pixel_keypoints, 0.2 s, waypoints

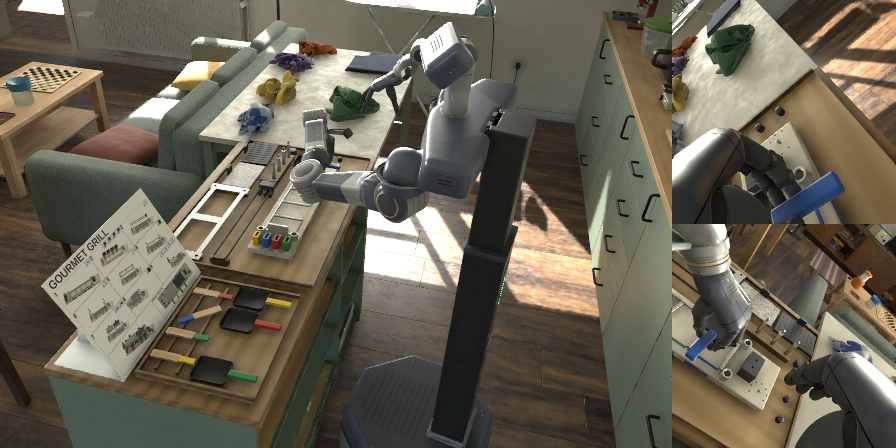R 148 -378 2025, -2 82 58, -97 -16 20, 96, tips 15 -12 123, 21 106 124, 4 106 125, -13 107 122, -28 104 102. L -35 -206 2055, -7 81 58, -25 55 -80, 12, tips 15 -33 124, 24 -59 126, 6 -60 125, -10 -43 56, -22 -42 51. Base. Camera 1154, 3 -82 -58

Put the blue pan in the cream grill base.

R545278500 L491374516488422518490418513t504471487i497517493m499513493r500501500l501500500 B500500500
